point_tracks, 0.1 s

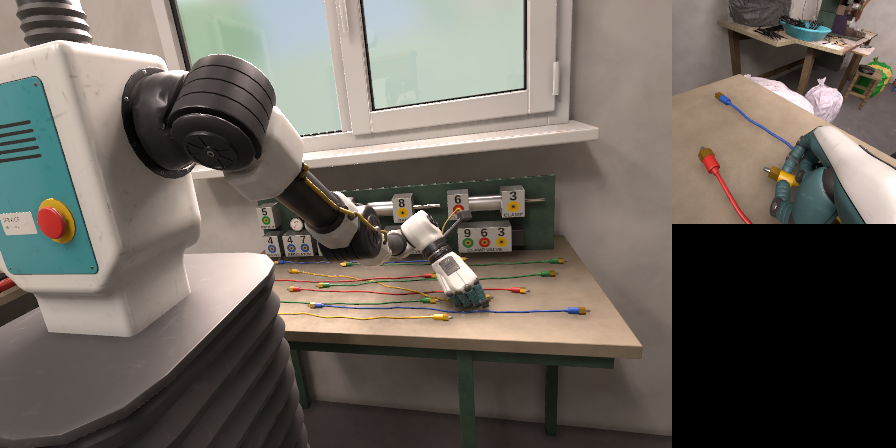R 336 183 891, 58 77 26, 5 29 -96, 0, tips 18 35 105, 19 57 107, 6 43 69, -10 40 61, -21 39 55. Base. Camera 478, -14 -95 -29
0: (455.5, 263.8, 0.860)
1: (479.7, 300.6, 0.901)
2: (483.3, 304.9, 0.882)
3: (0.018, 0.035, 0.105)
4: (0.019, 0.057, 0.107)
5: (0.006, 0.043, 0.069)
6: (-0.010, 0.040, 0.061)
7: (-0.021, 0.039, 0.055)
base: (0.000, 0.000, 0.000)

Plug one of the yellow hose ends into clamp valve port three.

0: (455.4, 264.4, 0.860)
1: (479.5, 301.2, 0.901)
2: (483.2, 305.6, 0.882)
3: (0.019, 0.048, 0.098)
4: (0.022, 0.043, 0.098)
5: (0.006, 0.043, 0.066)
6: (-0.010, 0.040, 0.059)
7: (-0.021, 0.039, 0.053)
